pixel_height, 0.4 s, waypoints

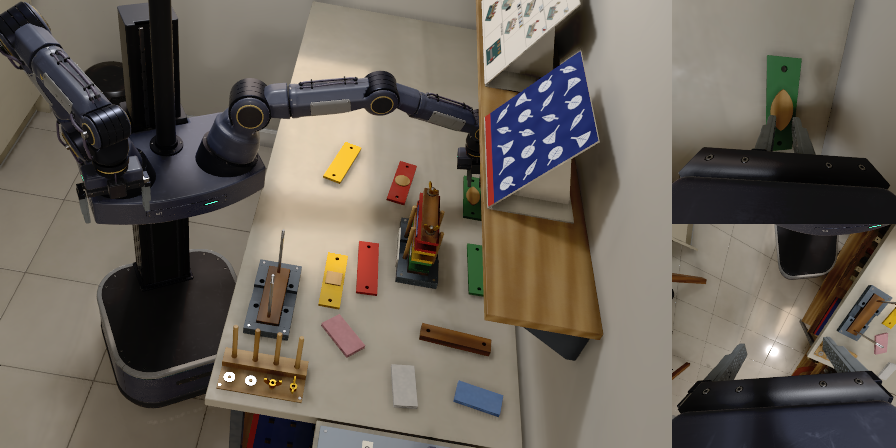R -310 1153 1078, 0 100 0, 91 0 41, 110. L 606 1468 1611, 21 98 2, 97 -21 -14, 22. Base. Camera 1535, 9 72 68, 99 -13 0

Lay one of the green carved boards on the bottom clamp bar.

R116209382500500500500 L475184059500499499478 B500500499
